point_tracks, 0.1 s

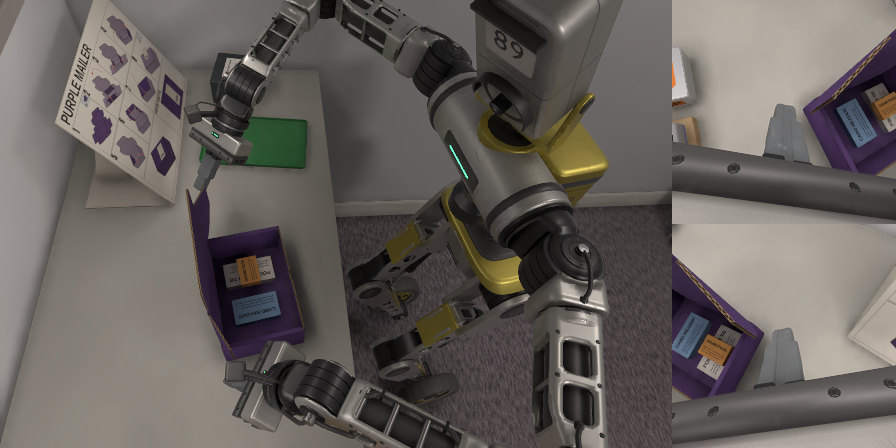R -265 -80 910, -48 83 30, -79 -55 28, 0. L -158 241 713, -69 17 70, 35 -77 53, 0. Base. Camera 892, 8 -54 -84
0: (225.3, 128.5, 0.874)
1: (204.3, 185.2, 0.907)
2: (197.1, 179.9, 0.913)
10: (280.0, 384.6, 0.628)
11: (235.7, 372.7, 0.718)
12: (229.7, 385.0, 0.707)
base: (0.000, 0.000, 0.000)

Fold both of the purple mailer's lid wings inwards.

0: (223.0, 136.3, 0.859)
1: (199.4, 191.2, 0.898)
2: (193.2, 185.0, 0.905)
10: (272.2, 368.6, 0.637)
11: (227.4, 366.3, 0.722)
12: (223.0, 379.1, 0.711)
